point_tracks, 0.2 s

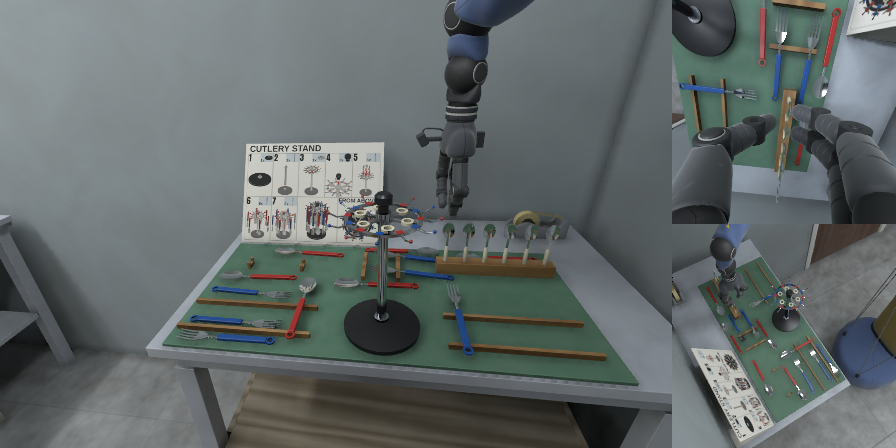R 256 -48 764, 4 90 43, 9 -43 90, 18, tips 0 -21 176, 15 19 178, -15 20 178. Base. Camera 504, -5 -89 -44
0: (456.4, 147.3, 0.713)
1: (452.3, 204.5, 0.747)
2: (448.7, 198.1, 0.781)
3: (0.000, -0.021, 0.176)
4: (0.015, 0.019, 0.178)
5: (-0.015, 0.020, 0.178)
base: (0.000, 0.000, 0.000)

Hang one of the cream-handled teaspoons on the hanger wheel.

0: (454.8, 157.4, 0.731)
1: (450.7, 212.7, 0.767)
2: (448.1, 205.8, 0.801)
4: (0.015, 0.020, 0.178)
